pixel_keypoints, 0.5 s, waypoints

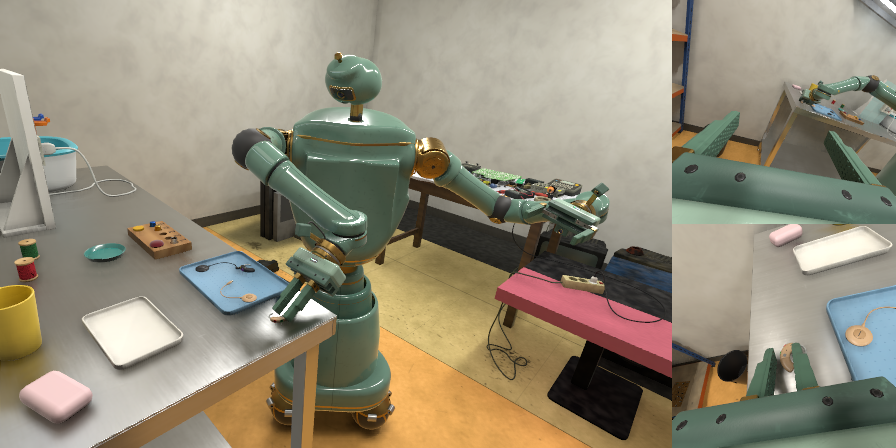R -97 163 724, -59 73 -34, -72 -29 63, 21. L 510 6 908, -81 23 -54, -57 -50 65, 110. Camera 445, 7 -93 -37

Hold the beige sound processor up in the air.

R484531494456611489441598487 L726488486685492470720524502
